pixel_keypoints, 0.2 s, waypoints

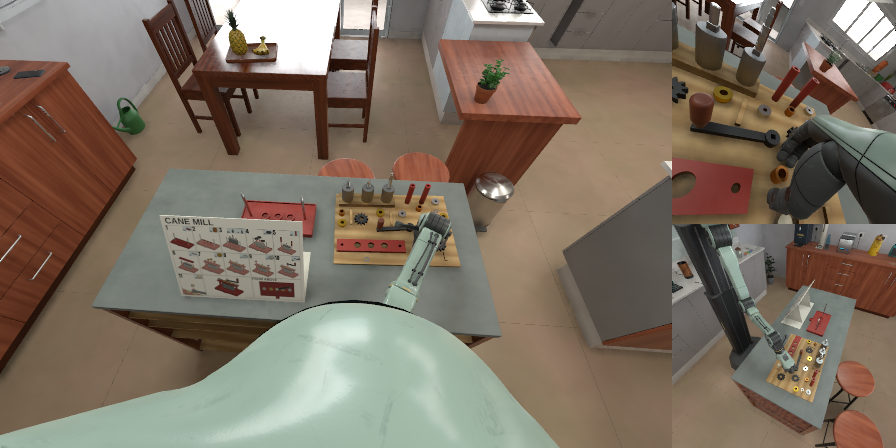R 305 59 1033, -4 62 78, 43 -69 58, 43, tips 20 25 149, 30 87 150, 8 87 150, -14 48 80. Base. Head 11 56. Camera 921, 0 -56 -83

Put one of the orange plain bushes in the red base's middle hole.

R588494507577534504582513510t500500500i500500500m500500500r500500500 B500500500 E498499
